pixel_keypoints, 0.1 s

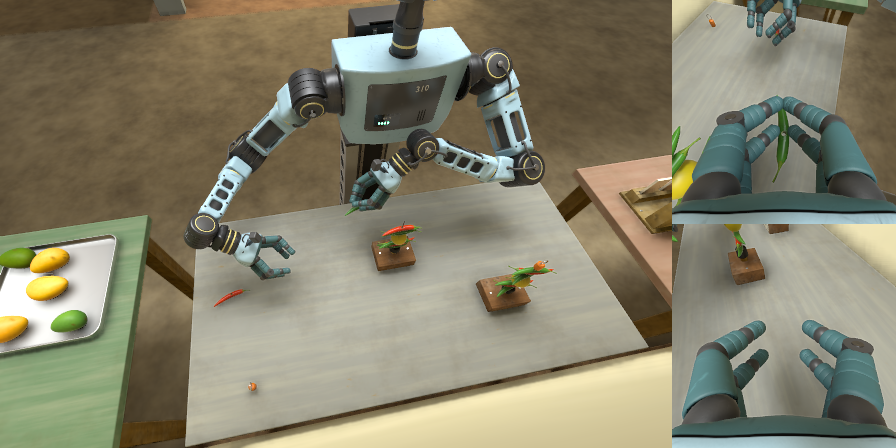R -135 102 824, 83 38 40, -15 85 -51, 37, tips 19 -26 131, 19 27 131, -19 26 131, -19 -26 131. L 61 -59 852, -70 62 34, -45 -76 46, 0, tips 18 5 131, 19 -8 131, -19 -12 132, -19 12 132. Base. Camera 1719, 0 -52 -86

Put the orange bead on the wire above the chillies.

R385543517430558508424583513t500500501i500500500m500500500r500500500 L568416429529457435533466434t500497499i500504498m500507498r500493498 B500500500
